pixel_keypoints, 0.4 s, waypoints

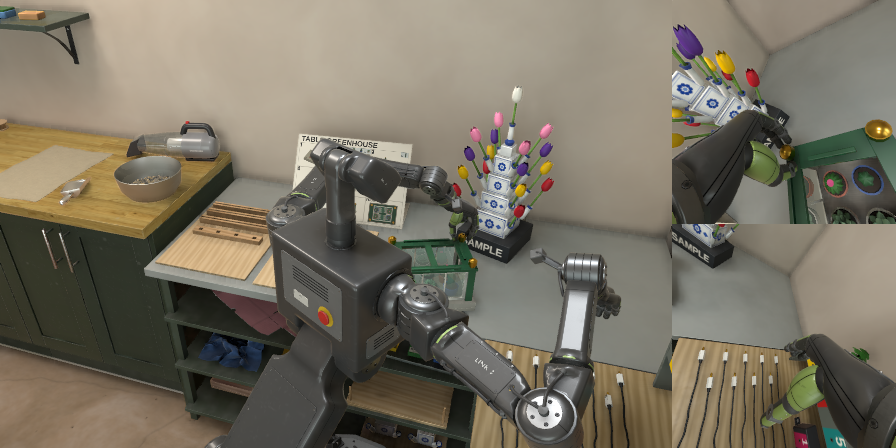R 524 208 1189, 1 85 53, 74 -36 57, 96, tips 15 -12 123, 21 106 124, 4 106 125, -13 107 122, -28 104 102. L 371 35 1638, 1 85 53, -94 19 -28, 28, tips 15 -25 125, 24 -68 125, 6 -68 125, -10 -41 63, -21 -39 59. Base. Camera 1065, -1 -85 -53

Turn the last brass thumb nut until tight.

R755577500729663500755626500t500500500 L628463500623523490626509509t499500500i500500500m500500500r500501502l500500500 B501500500
